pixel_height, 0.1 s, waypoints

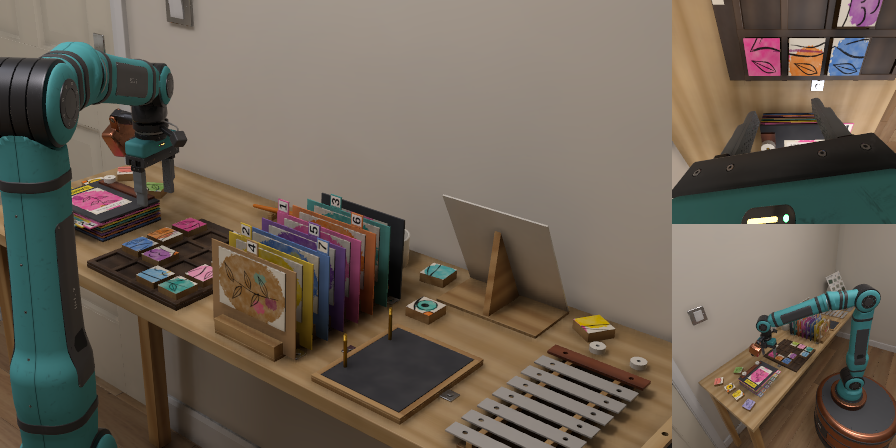R -363 730 1815, 0 100 -1, -48 -1 -88, 74. Camera 817, 0 40 92, 100 0 0

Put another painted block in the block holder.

R153166086499472501500
